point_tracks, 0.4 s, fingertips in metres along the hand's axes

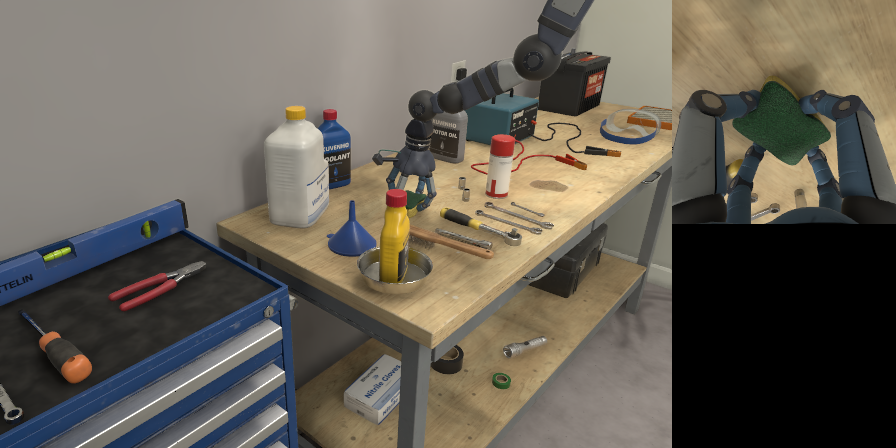R 184 -56 1431, -8 87 49, 59 -36 73, 66, tips 0 -41 147, 32 0 146, 0 41 146, -33 0 146. Base. Camera 609, -1 -90 -44
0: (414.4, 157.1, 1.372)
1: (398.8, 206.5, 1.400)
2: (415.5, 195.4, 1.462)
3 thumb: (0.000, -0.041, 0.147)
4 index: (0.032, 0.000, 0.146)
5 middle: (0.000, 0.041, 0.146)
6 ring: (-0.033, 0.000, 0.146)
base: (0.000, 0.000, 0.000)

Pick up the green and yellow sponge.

0: (420.1, 147.2, 1.356)
1: (403.7, 195.4, 1.392)
2: (417.1, 187.0, 1.442)
3 thumb: (0.000, -0.033, 0.145)
4 index: (0.024, 0.000, 0.144)
5 middle: (0.000, 0.029, 0.144)
6 ring: (-0.025, 0.000, 0.144)
